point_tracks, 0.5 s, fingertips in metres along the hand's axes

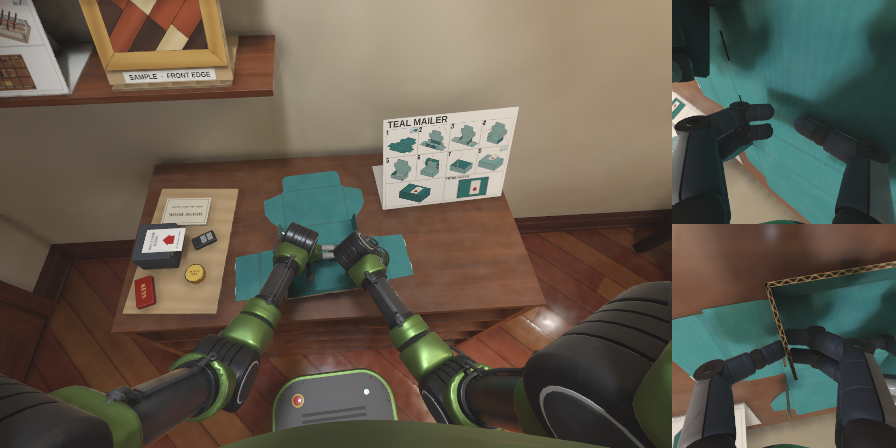R 75 134 979, -16 33 93, -98 5 -19, 0, tips 0 -5 127, 12 8 130, -12 11 131. L -25 105 1027, 55 20 81, -83 29 48, 20, tips 0 19 130, 12 -18 130, -12 -18 130. Base. Camera 960, 0 -49 -87
0: (371.1, 258.8, 0.867)
1: (363.7, 267.9, 0.981)
2: (357.2, 268.4, 0.977)
3 thumb: (0.000, -0.005, 0.127)
4 index: (0.012, 0.008, 0.130)
5 middle: (-0.012, 0.011, 0.131)
10: (303.0, 252.0, 0.929)
11: (322.0, 258.4, 1.037)
12: (332.3, 255.4, 1.017)
13 thumb: (0.000, 0.019, 0.130)
14 index: (0.012, -0.018, 0.130)
15 middle: (-0.012, -0.018, 0.130)
base: (0.000, 0.000, 0.000)

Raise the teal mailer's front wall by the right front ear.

0: (368.6, 252.1, 0.898)
1: (362.2, 265.4, 1.007)
2: (355.9, 265.7, 1.004)
3 thumb: (0.000, -0.002, 0.127)
4 index: (0.012, 0.003, 0.129)
5 middle: (-0.012, 0.003, 0.126)
10: (302.8, 254.5, 0.934)
11: (320.7, 261.2, 1.043)
12: (333.4, 257.3, 1.019)
13 thumb: (0.000, 0.028, 0.133)
